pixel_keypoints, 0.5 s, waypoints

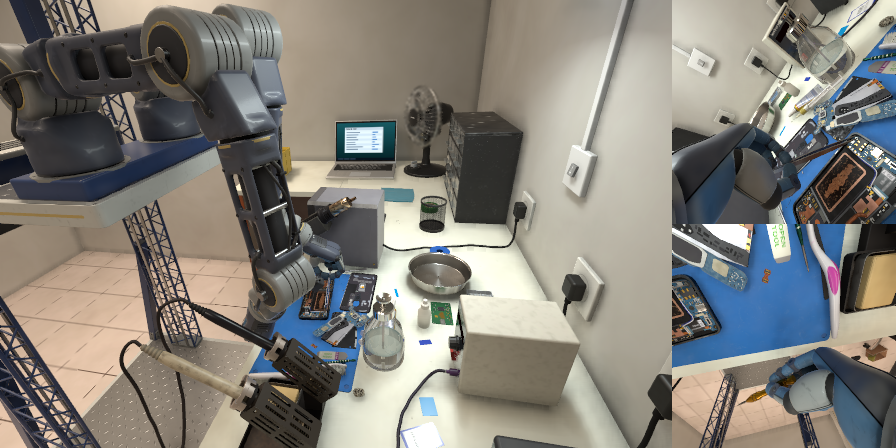R -164 187 666, -42 -4 90, -16 99 -3, 0, tips 20 37 102, 21 48 106, 5 40 103, -9 32 50. L -11 127 764, 17 83 53, -98 10 17, 0, tips 15 -30 91, 16 -43 92, 6 -36 61, -8 -34 54. Camera 516, -6 -89 -45

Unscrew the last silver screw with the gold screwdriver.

R434663500421626500419641500t494507497i497491497m500499499r500500500 L485516502490578502499577502t500498500i500502499m500500500r500500498
